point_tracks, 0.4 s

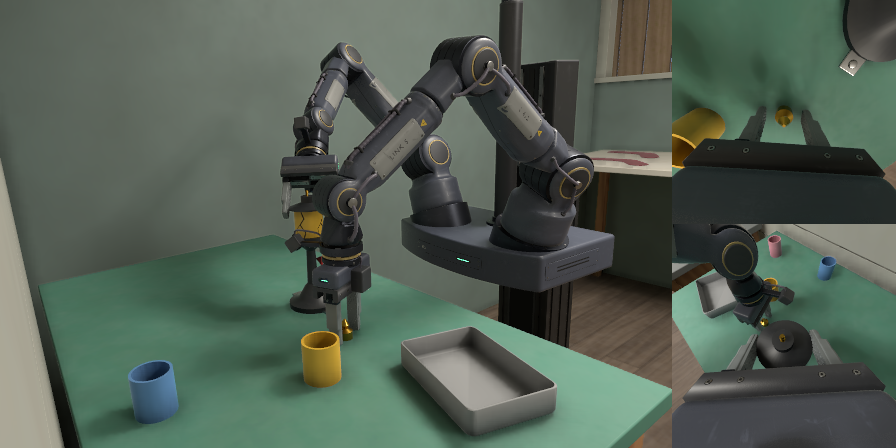R -53 -26 887, -2 82 -58, -100 4 9, 72. L 15 176 789, 5 97 24, 51 -23 83, 50. Base. Camera 375, -5 -97 -24
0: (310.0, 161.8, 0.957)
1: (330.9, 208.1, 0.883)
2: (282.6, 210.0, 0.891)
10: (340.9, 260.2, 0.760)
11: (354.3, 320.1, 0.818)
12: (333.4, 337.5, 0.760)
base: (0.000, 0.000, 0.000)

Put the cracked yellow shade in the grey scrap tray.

0: (309.3, 152.7, 0.952)
1: (328.8, 198.5, 0.879)
2: (283.3, 200.4, 0.886)
10: (340.6, 240.5, 0.752)
11: (353.4, 302.2, 0.810)
12: (332.3, 318.4, 0.752)
